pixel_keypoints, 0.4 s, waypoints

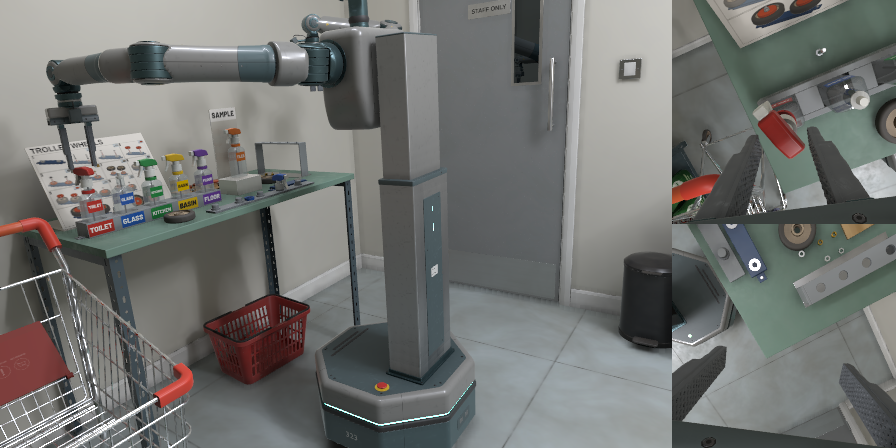R -83 -579 2152, 7 96 26, -27 -24 93, 125. L -752 -179 1494, 7 96 26, 78 -22 59, 52. Base. Camera 1222, -8 -96 -26

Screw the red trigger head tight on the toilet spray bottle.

R477253500 L241359504254418497243421511 B500500500
